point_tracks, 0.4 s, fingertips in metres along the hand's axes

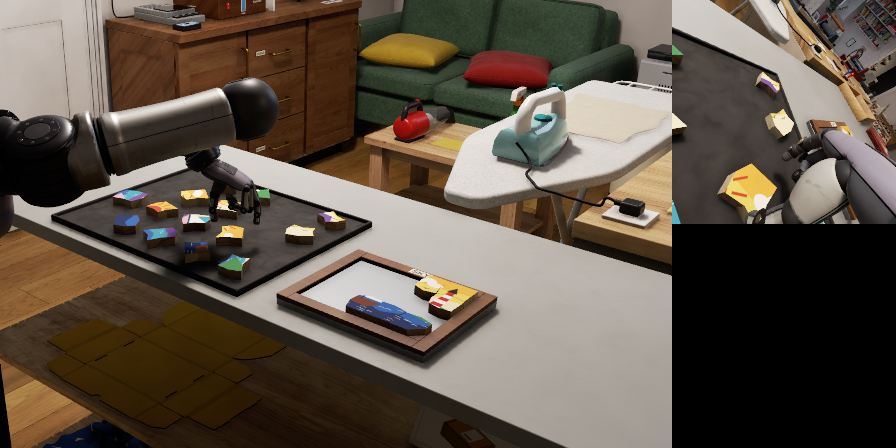R -180 -12 1613, -3 92 39, 100 5 -5, 42, tips 13 2 104, 12 77 105, 5 37 63, -8 34 55. Base. Camera 1522, 3 -92 -39
0: (233.9, 152.9, 1.566)
1: (217.5, 215.6, 1.614)
2: (252.0, 217.5, 1.611)
3 thumb: (0.013, 0.002, 0.104)
4 index: (0.012, 0.077, 0.105)
5 middle: (0.005, 0.037, 0.063)
6 ring: (-0.008, 0.034, 0.055)
base: (0.000, 0.000, 0.000)

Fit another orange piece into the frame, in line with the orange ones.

0: (231.5, 157.5, 1.573)
1: (215.3, 219.8, 1.621)
2: (249.5, 221.8, 1.618)
